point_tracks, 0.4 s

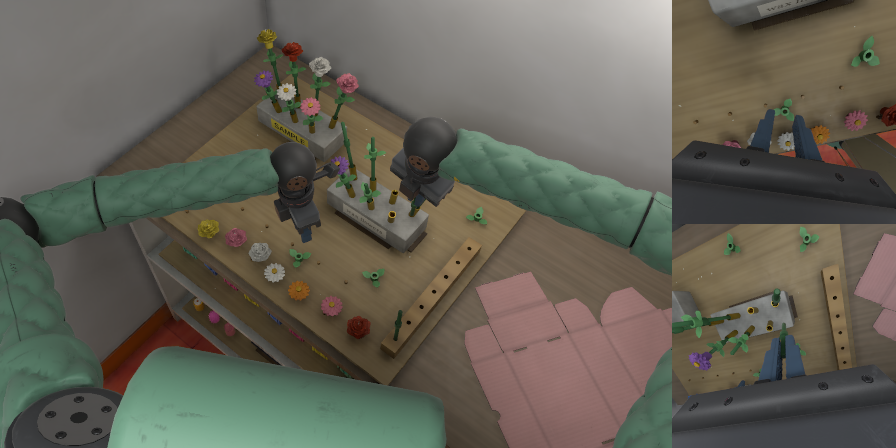R 156 -52 1248, 1 38 92, 74 62 -26, 7. L -69 13 1338, 5 56 83, 41 74 -53, 27. Base. Camera 2017, 0 -56 -83
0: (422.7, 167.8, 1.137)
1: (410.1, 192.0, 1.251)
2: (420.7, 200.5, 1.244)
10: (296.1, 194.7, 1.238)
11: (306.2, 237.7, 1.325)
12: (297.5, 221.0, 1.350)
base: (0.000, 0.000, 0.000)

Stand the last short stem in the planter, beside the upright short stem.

0: (401.9, 170.4, 1.157)
1: (391.9, 192.8, 1.272)
2: (400.0, 198.8, 1.267)
10: (296.6, 211.7, 1.266)
11: (303.0, 253.2, 1.353)
12: (296.4, 235.7, 1.378)
